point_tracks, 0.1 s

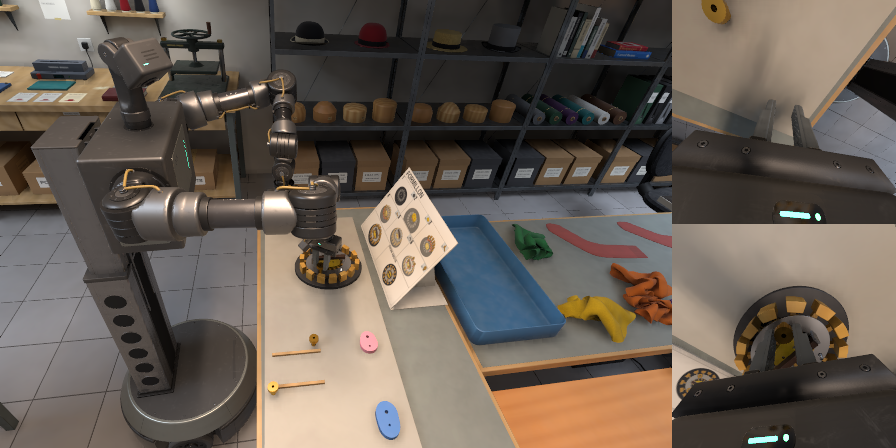R -48 129 1186, -7 79 61, -90 -31 29, 25. L -187 -22 1348, -7 79 61, -92 19 -35, 24. Base. Camera 904, 7 -79 -61
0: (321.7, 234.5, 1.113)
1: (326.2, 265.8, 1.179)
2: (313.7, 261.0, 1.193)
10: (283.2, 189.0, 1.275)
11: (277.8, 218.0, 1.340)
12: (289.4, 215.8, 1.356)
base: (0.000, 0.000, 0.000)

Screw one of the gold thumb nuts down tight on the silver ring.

0: (321.6, 234.8, 1.112)
1: (322.9, 267.1, 1.174)
2: (316.7, 260.2, 1.197)
10: (283.1, 189.1, 1.275)
11: (277.7, 218.1, 1.340)
12: (289.4, 215.9, 1.356)
